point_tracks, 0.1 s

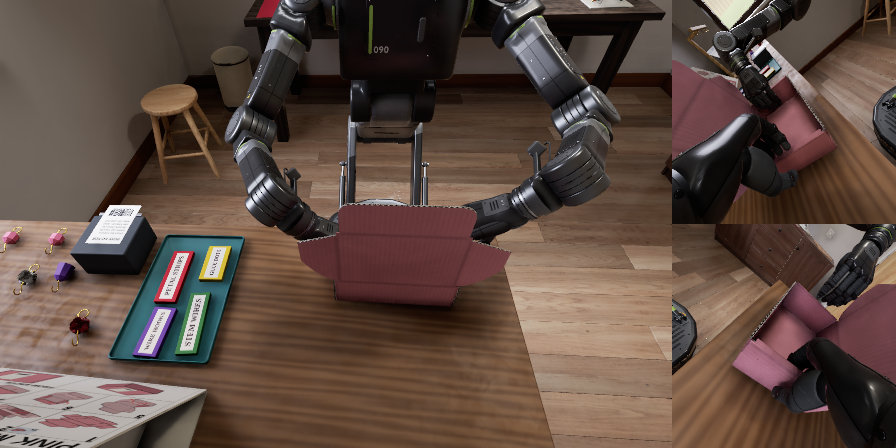R 10 80 798, 8 68 73, 100 -1 -10, 5, tips 16 35 125, 21 54 125, 3 55 125, -13 54 122, -27 54 109. L 250 39 731, -3 67 74, 100 9 -3, 29, tips 15 -24 124, 21 -68 126, 4 -68 125, -12 -70 122, -28 -72 109. Base. Camera 1454, -4 -67 -74
0: (335.2, 222.1, 0.710)
1: (333.8, 261.1, 0.799)
2: (345.4, 261.0, 0.797)
3: (0.016, 0.035, 0.125)
4: (0.021, 0.054, 0.125)
5: (0.003, 0.055, 0.125)
6: (-0.013, 0.054, 0.122)
7: (-0.027, 0.054, 0.109)
10: (485.3, 198.5, 0.642)
11: (477.9, 244.4, 0.730)
12: (452.0, 242.2, 0.732)
13: (0.015, -0.024, 0.124)
14: (0.021, -0.068, 0.126)
15: (0.004, -0.068, 0.125)
16: (-0.012, -0.070, 0.122)
17: (-0.028, -0.072, 0.109)
base: (0.000, 0.000, 0.000)

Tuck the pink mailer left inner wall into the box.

0: (335.7, 224.2, 0.715)
1: (335.3, 262.5, 0.804)
2: (344.8, 262.5, 0.802)
3: (0.018, 0.056, 0.117)
4: (0.020, 0.045, 0.122)
5: (0.004, 0.054, 0.125)
6: (-0.012, 0.052, 0.121)
7: (-0.027, 0.053, 0.109)
10: (484.0, 202.8, 0.649)
11: (476.9, 247.8, 0.737)
12: (451.3, 245.5, 0.739)
14: (0.021, -0.068, 0.125)
